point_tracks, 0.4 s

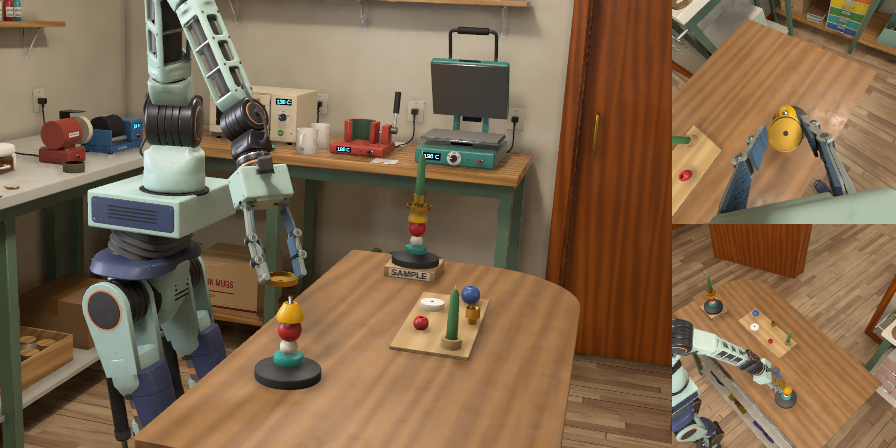R -95 76 1548, 25 94 -25, -85 9 -52, 57. Base. Camera 624, 4 -97 -24
0: (263.8, 202.5, 1.577)
1: (299.2, 264.5, 1.567)
2: (260.0, 269.7, 1.528)
base: (0.000, 0.000, 0.000)

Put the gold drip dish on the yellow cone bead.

0: (262.5, 202.0, 1.575)
1: (295.4, 264.5, 1.562)
2: (260.6, 269.0, 1.528)
